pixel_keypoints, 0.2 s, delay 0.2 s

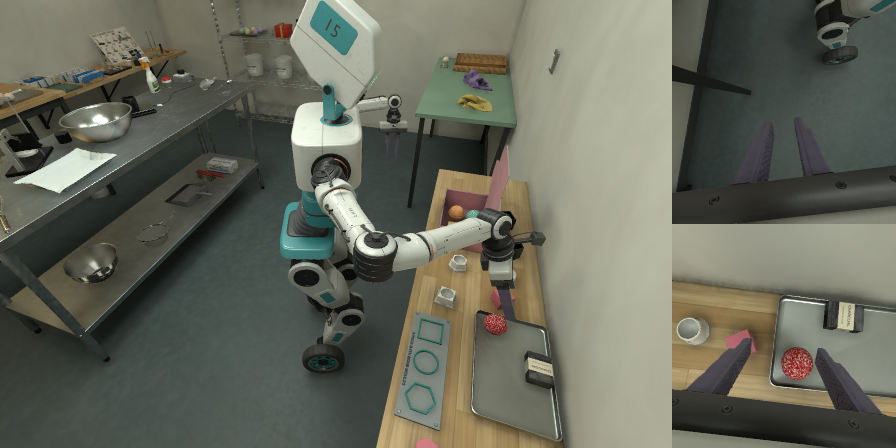R 463 200 882, 40 78 48, -36 62 -70, 91. L 278 -342 1653, 2 88 48, -100 3 0, 30. Base. Camera 852, -3 -76 -65

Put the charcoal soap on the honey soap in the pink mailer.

R680619414690641418691698410 L556361500549397500559397500 B500500500
